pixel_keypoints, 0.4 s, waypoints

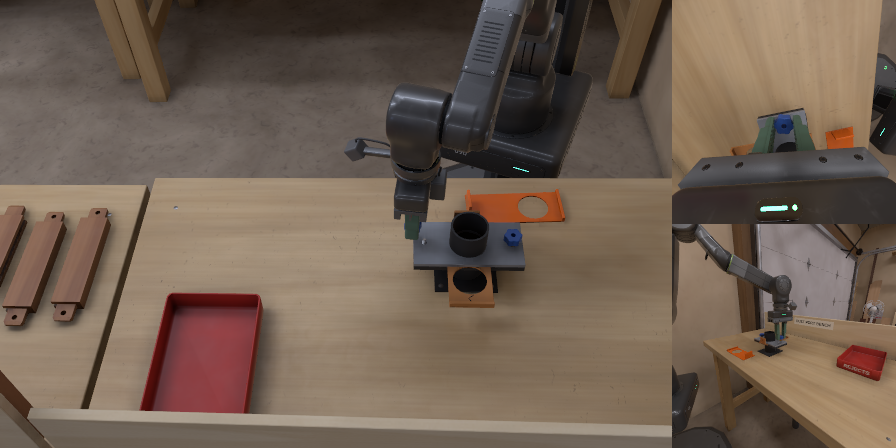R 120 -1 1109, 6 63 77, 18 -77 61, 25. Base. Camera 972, -6 -63 -78

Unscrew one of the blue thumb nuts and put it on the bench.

R552427530547508538557500518 B500500500
